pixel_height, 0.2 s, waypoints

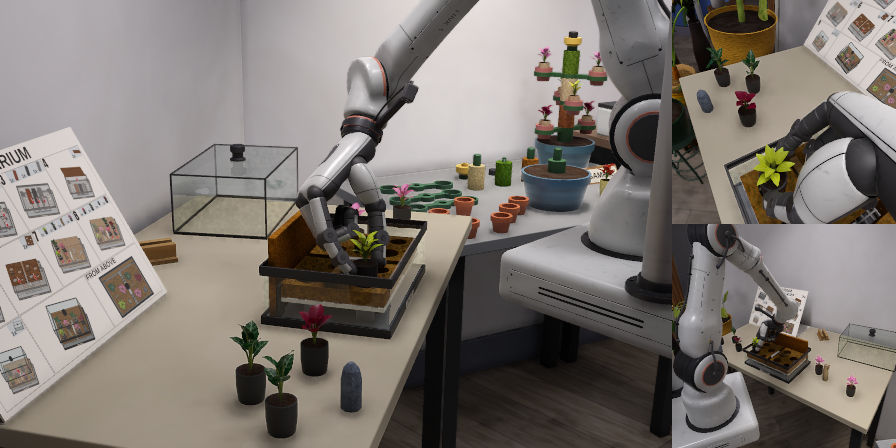R 37 429 1199, 33 87 -38, -88 13 -46, 11, tips 21 41 177, 33 93 180, 8 52 100, -13 48 93, -28 49 85. Base. Camera 526, 0 30 95, 100 0 0

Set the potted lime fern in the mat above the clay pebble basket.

R360262091500501500489t501505499i499495499m500499500r500500499l502500501 B500500500
